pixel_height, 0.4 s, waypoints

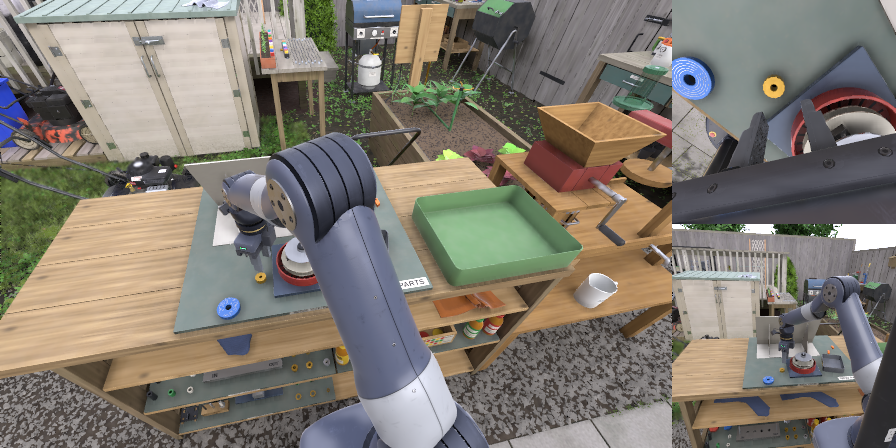R -189 596 480, 0 100 0, 25 0 97, 38. Base. Camera 690, 0 70 72, 100 0 0

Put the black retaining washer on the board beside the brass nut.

R273244134500551500500 B500500500
